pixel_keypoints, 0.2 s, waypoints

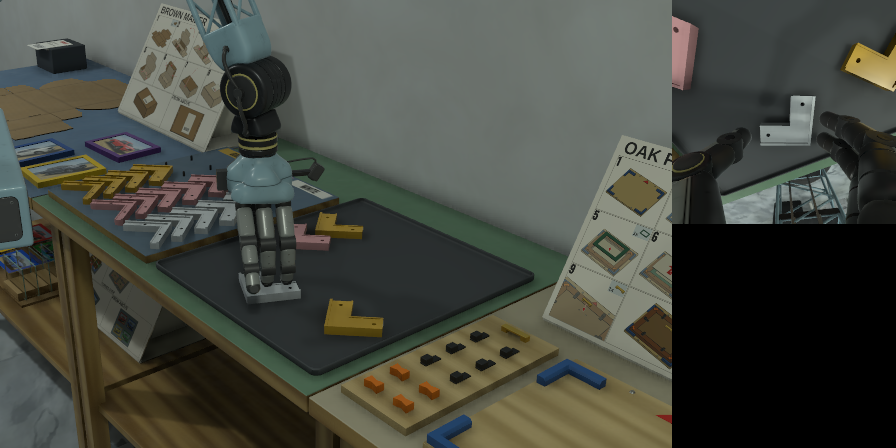R -118 54 1465, 0 93 37, 22 36 -90, 88, tips 0 -56 176, 30 55 178, 0 55 178, -30 124 157. Base. Camera 693, 1 -92 -40

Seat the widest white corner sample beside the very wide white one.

R422444499419531500429573497t500499500i500500500m500500500r500501500 B500500500
